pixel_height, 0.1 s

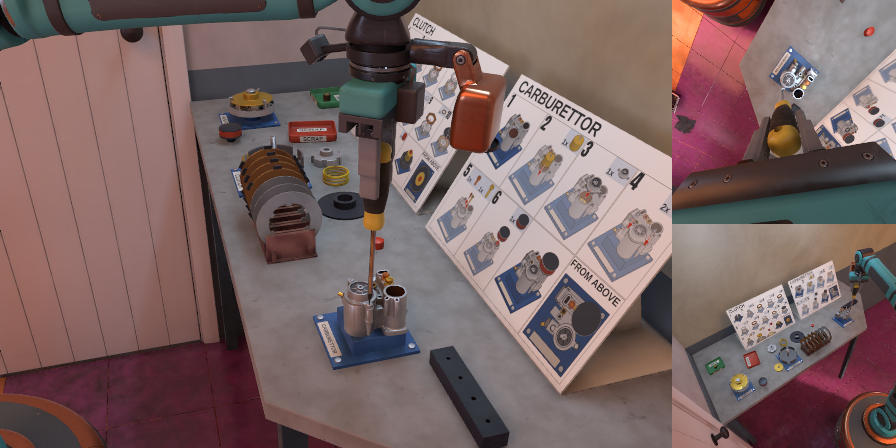R 44 322 656, 0 100 0, 40 0 92, 33. Camera 581, 0 50 87, 100 0 0

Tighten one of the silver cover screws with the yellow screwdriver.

R375176262500445500490
